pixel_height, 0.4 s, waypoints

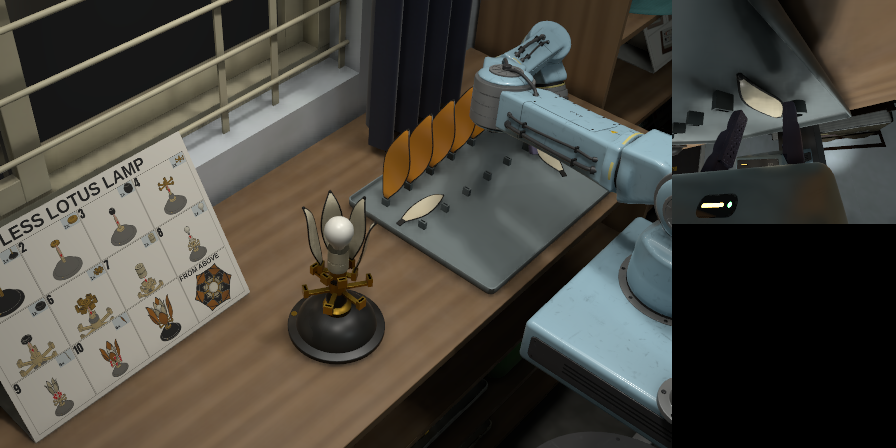R 461 1112 1466, 17 87 -47, 93 0 36, 44. Base. Camera 1139, 1 67 74, 100 -2 0

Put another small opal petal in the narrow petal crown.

R554146019 B500500500
